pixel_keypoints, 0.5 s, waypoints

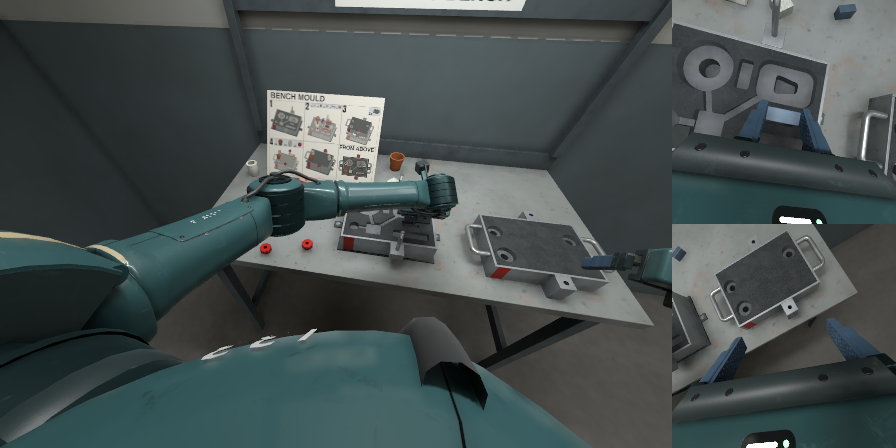R 502 90 404, 27 17 95, 89 33 -31, 110. L 216 -30 665, 10 13 99, 99 12 -11, 43. Base. Camera 583, 0 -67 -74

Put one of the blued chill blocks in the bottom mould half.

R872584500748556500845602500 L586474516585489514565485512
